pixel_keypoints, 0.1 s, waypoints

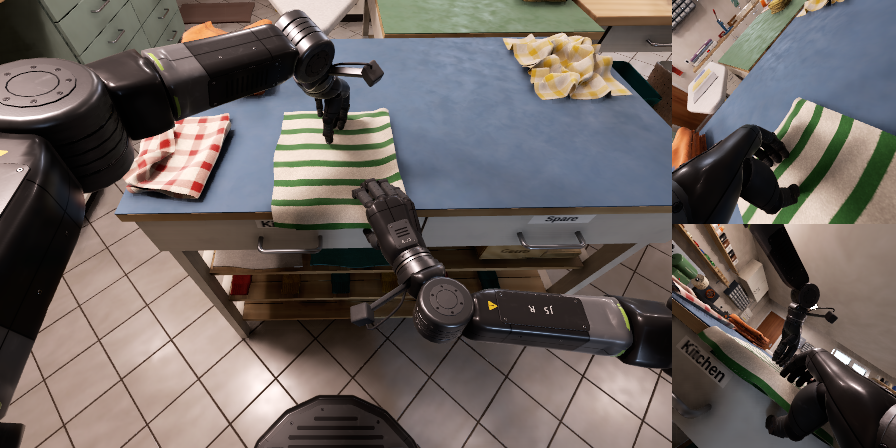R 51 -19 576, -26 -21 94, -23 -94 -27, 56, tips 15 11 125, 21 82 126, 4 83 126, -13 83 121, -28 85 109. L -4 -194 662, -3 64 76, -34 71 -61, 39, tips 15 -20 124, 21 -74 125, 4 -74 125, -12 -75 122, -28 -77 109. Base. Head 0 49. Camera 1305, 0 -58 -81

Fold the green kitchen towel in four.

R562503500537510499529454502t500500500i500500500m500499500r500500500l500500499 L506274503498373500509348505t500500500i500499501m500499500r500500500l500500500 B500501499 E500499
